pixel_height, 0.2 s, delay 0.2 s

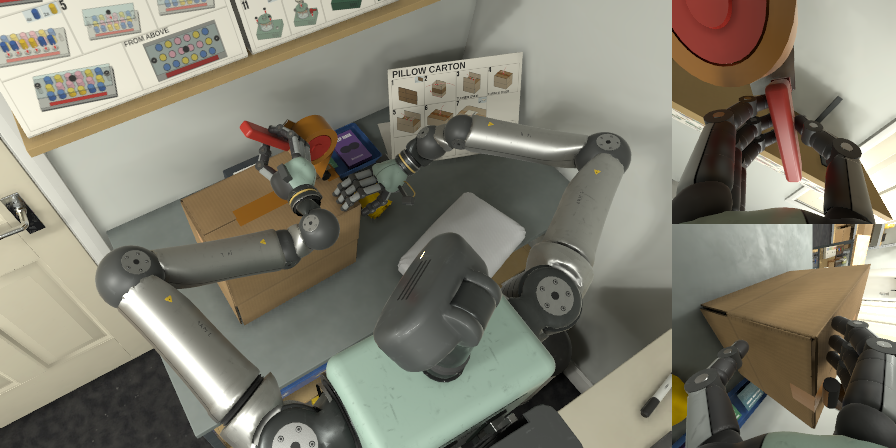R 54 1029 742, -73 61 -32, -55 -79 -26, 93, tips 0 -52 146, 23 60 145, 0 59 146, -23 59 146. L -122 801 742, -41 -4 91, -82 45 -35, 17, tips 0 19 144, 23 -21 148, 0 -15 146, -23 -11 145. Camera 1258, 0 83 56, 100 -1 0

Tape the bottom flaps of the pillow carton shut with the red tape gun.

R355206223500500497485t500500500i500493501m500492501r500493501 L244154450501500498485t500478490i500523490m500513495r500504499
